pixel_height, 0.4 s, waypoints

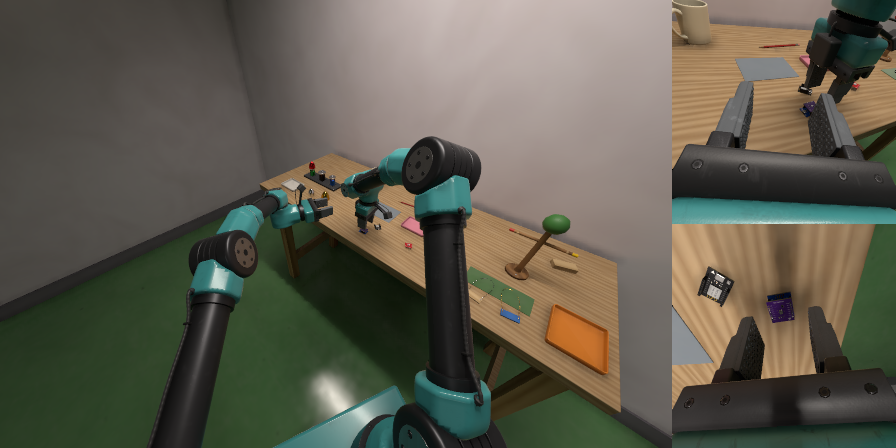R 123 599 715, 0 100 0, -61 0 -79, 44. L -36 540 745, 93 0 37, 37 -1 -93, 54. Camera 660, 0 65 76, 100 0 0

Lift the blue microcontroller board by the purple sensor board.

R363227025501500501493 L326206121500500500500
